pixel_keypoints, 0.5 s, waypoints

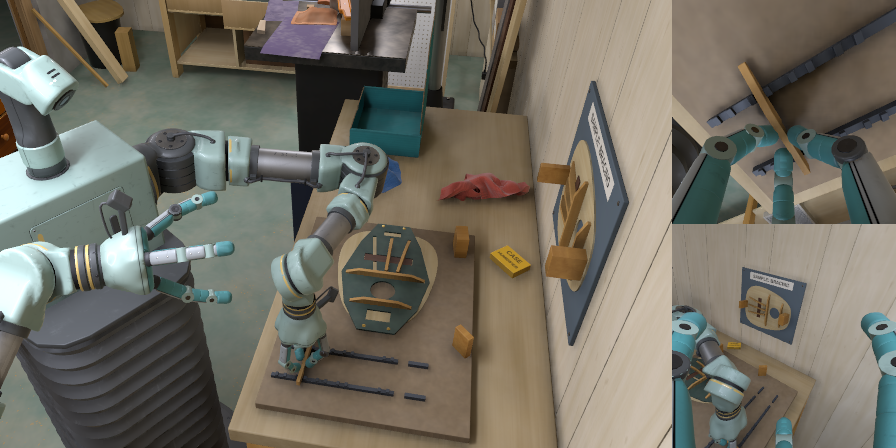R -161 33 844, 95 -14 27, 26 84 -47, 142, tips 0 -82 147, 71 41 147, -71 41 147. L -65 266 1209, 0 76 65, 98 12 -15, 12, tips 0 13 147, 12 -7 147, -14 -8 147. Base. Camera 1033, 0 -76 -65

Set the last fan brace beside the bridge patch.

R291555500373462500392615500 L468622500476686500463683500t500500499i500501499m506504500 B500500500
